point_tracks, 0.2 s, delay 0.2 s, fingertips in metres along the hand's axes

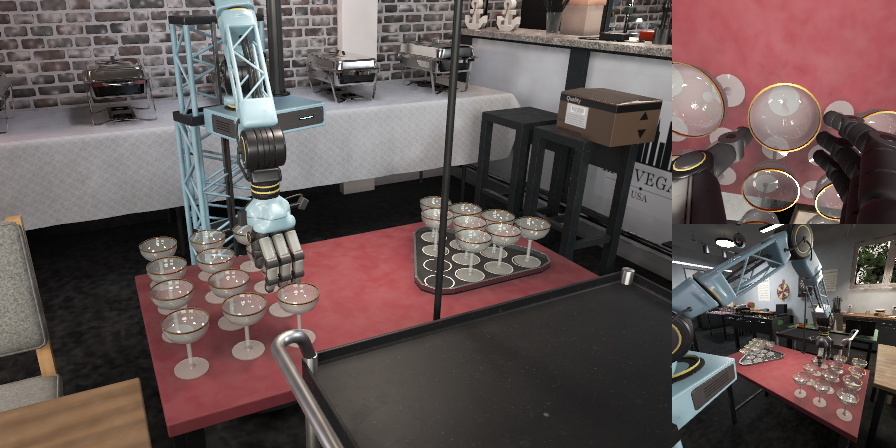R -146 101 1247, 1 92 39, 54 32 -78, 87, tips 0 -55 176, 30 60 178, 0 55 178, -30 54 178. Base. Camera 689, -1 -92 -39
0: (266.4, 218.3, 1.200)
1: (259.2, 259.3, 1.288)
2: (280.7, 277.5, 1.205)
3 thumb: (0.000, -0.055, 0.176)
4 index: (0.030, 0.060, 0.178)
5 middle: (0.000, 0.055, 0.178)
6 ring: (-0.030, 0.054, 0.178)
base: (0.000, 0.000, 0.000)

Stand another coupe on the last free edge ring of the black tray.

0: (266.3, 218.5, 1.200)
1: (260.5, 260.7, 1.282)
2: (279.0, 276.4, 1.210)
3 thumb: (0.000, -0.046, 0.176)
4 index: (0.030, 0.054, 0.178)
5 middle: (0.000, 0.049, 0.178)
